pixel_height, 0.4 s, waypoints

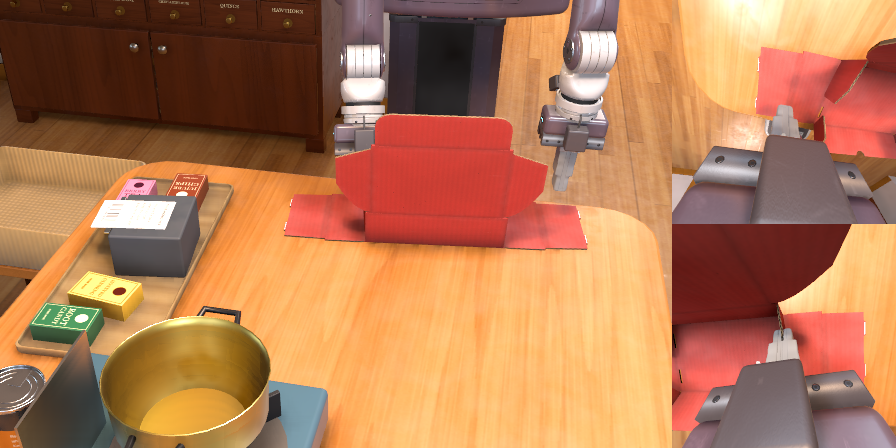R 43 733 1162, 2 89 -46, -100 1 -1, 2. L 358 704 1170, -6 100 1, -100 -6 7, 0. Base. Camera 789, 0 56 83, 100 1 0

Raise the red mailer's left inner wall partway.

R364202049503500500499 L590202045504500543500 B500500500
